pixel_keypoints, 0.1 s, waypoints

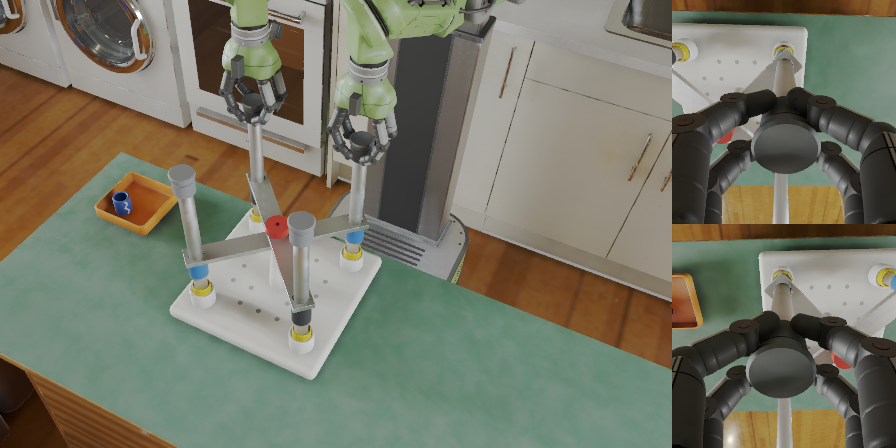R -143 -197 1196, -4 69 73, 90 35 -27, 6, tips 21 -9 143, 18 12 144, -18 12 144, -18 -15 145. L 41 -125 1138, -4 69 72, 90 35 -28, 5, tips 21 9 143, 18 -13 144, -18 -13 144, -18 15 145. Base. Camera 1081, 4 -68 -74

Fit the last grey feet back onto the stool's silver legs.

R414245499413330499424336500t497523486i500462474m500463475r500540474 L528301498529391500519386499t497477486i500537477m500537477r500460475 B499500500
